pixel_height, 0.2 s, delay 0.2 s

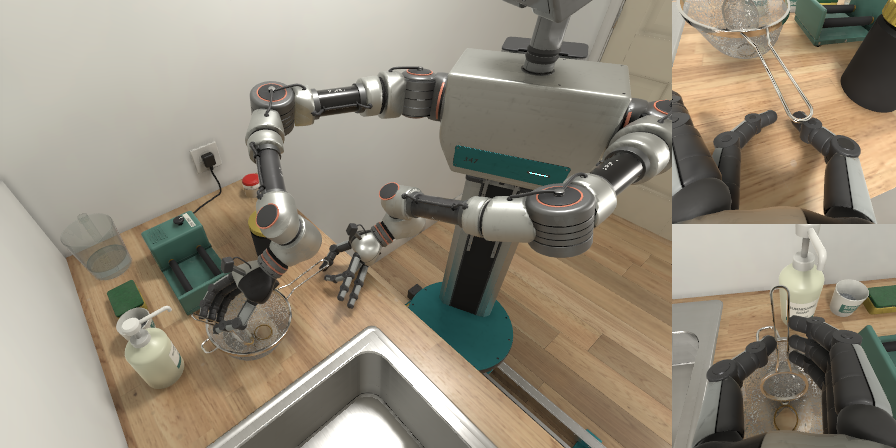R -272 647 420, -73 51 -45, -55 -5 84, 12, tips 0 -17 145, 23 14 146, 0 12 146, -23 11 146. L -56 728 604, -83 47 -29, -33 0 94, 15, tips 0 17 145, 23 -102 129, 0 -15 147, -23 -103 129. Base. Camera 769, -3 68 73, 100 5 0

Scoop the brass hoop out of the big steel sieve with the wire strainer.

R212321121507499490488t500522490i500489496m500488495r500487495 L328270041500500500499t500500500i500500500m500500500r500500500 B500500500
